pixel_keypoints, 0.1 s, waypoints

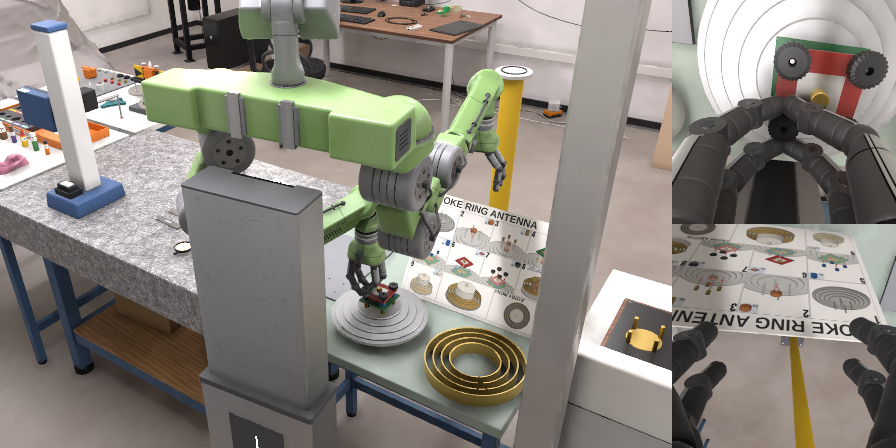R 370 -117 1761, 2 86 50, -88 -22 41, 100, tips 18 -58 146, 18 58 147, -18 58 147, -18 -58 147. L 78 166 1726, 2 86 50, 87 24 -43, 0, tips 19 5 146, 18 -6 146, -18 -5 146, -18 5 147. Base. Camera 1139, -2 -86 -50

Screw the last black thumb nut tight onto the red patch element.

R642370500662439499616426501t500500501i500500500m500500500r500500500 L529534499538596495521588503t499518501i500482500m500482500r500518500 B500500500
